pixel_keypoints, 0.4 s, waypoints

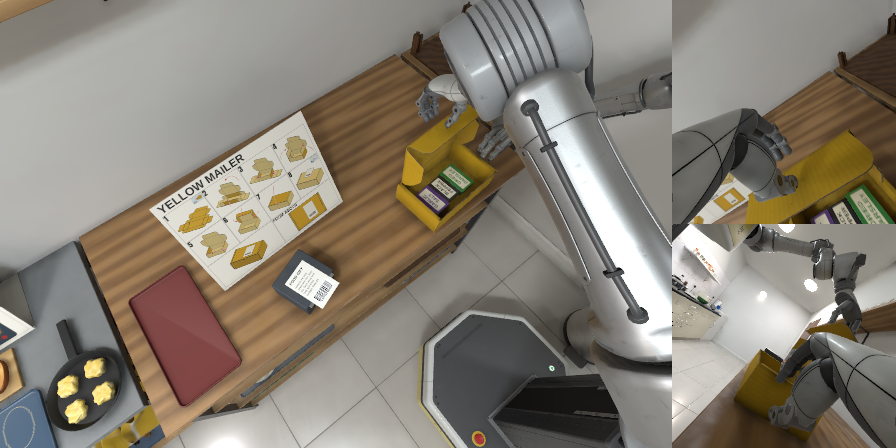R 453 -199 1010, -51 71 48, -60 11 -80, 43, tips 13 19 134, 23 66 133, 7 90 137, -11 84 132. L 256 -260 840, 9 48 88, 65 64 -41, 30, tips 15 -28 134, 25 -74 135, 7 -74 135, -11 -74 132. Base. Camera 916, -5 -43 -90

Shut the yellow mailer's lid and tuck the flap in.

R683351508654403511648402506t500500500i501516502m500493498 L613277499614348497595331501t500501500i501500500m499501500r500500500 B501500500
